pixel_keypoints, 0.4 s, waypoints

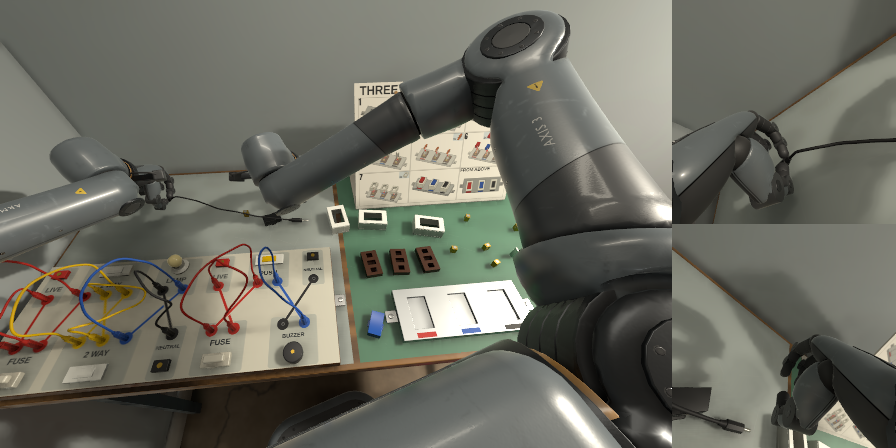R -75 -81 649, 21 59 78, 17 -81 57, 10, tips 17 28 108, 26 65 109, 6 44 75, -13 40 66. L -423 -57 639, -3 63 77, 23 76 -61, 0, tips 17 -35 107, 25 -55 109, 6 -45 64, -14 -42 57. Base. Head -20 50. Camera 1331, 0 -64 -77

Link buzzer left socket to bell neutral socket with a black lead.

R448401500466462498469449497t500500500i500500500m500500500r500500500 L305406501331471497332459504t501496499i499505497m500500500r500501500 B500500500
